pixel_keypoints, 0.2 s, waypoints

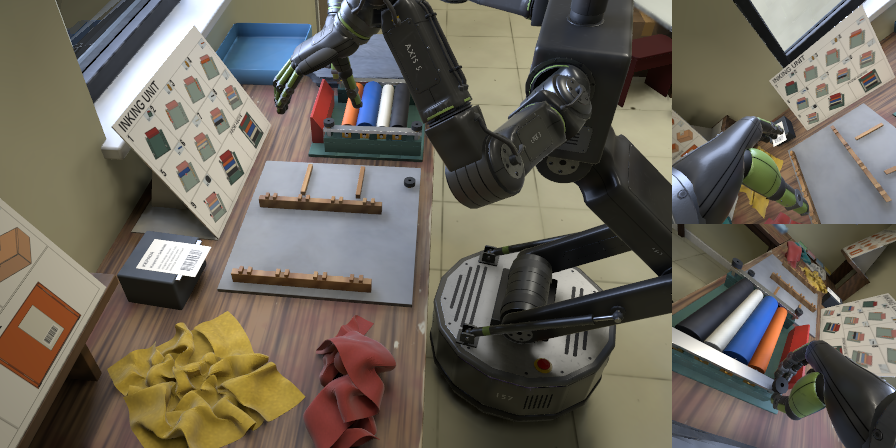R 16 -385 1512, 4 73 68, -24 67 -70, 21, tips 15 26 124, 24 61 126, 7 63 126, -10 40 66, -22 39 59. L -25 -200 962, 4 74 67, 99 4 -11, 96, tips 15 12 123, 21 -106 124, 4 -106 125, -13 -107 122, -28 -104 102. Base. Camera 829, -5 -74 -67

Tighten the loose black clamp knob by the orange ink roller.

R503207500508271495502277505t501512498i498496498m499493497r500500498l501501499 L479209500519316500449314500 B500500500
